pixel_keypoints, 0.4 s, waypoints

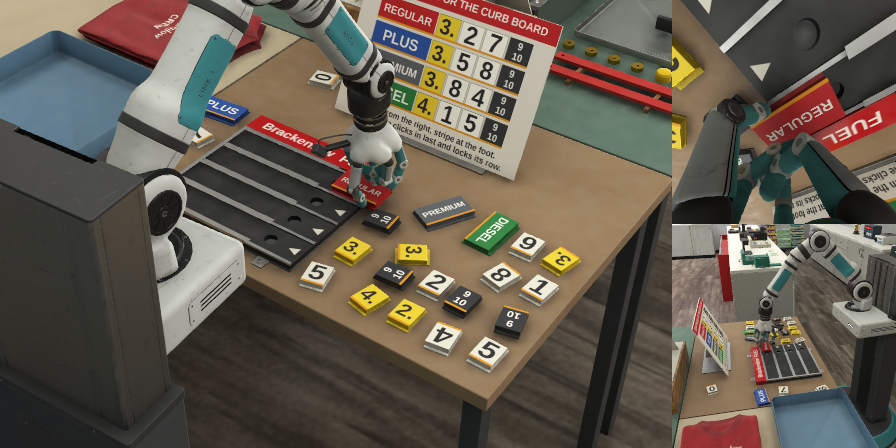R 69 -68 2049, 6 73 68, 57 -59 58, 50, tips 0 -39 149, -20 7 93, 15 26 148, -18 24 149, 13 4 121. Base. Camera 1280, 0 -78 -63

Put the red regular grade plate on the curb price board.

R534367500524463498549424502t500489499i500500500m503504500r497504500l502500498 B500500500
